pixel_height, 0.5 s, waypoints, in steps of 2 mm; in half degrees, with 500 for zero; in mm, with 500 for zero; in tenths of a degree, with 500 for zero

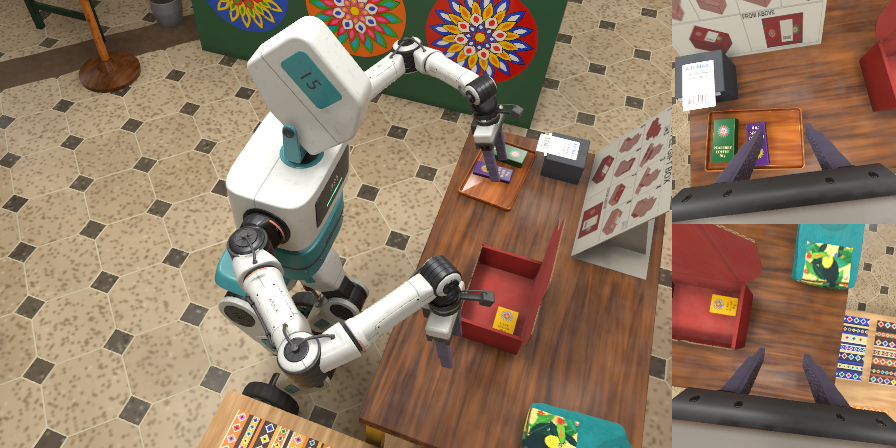R 227 1252 647, 19 98 -7, -37 1 -93, 70. L 424 1276 1208, 32 94 -13, -38 0 -92, 77. Base. Camera 2233, -2 78 62, 100 2 0

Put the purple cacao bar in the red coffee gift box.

R450346491500500500500 L497147476500500500497 B500500500
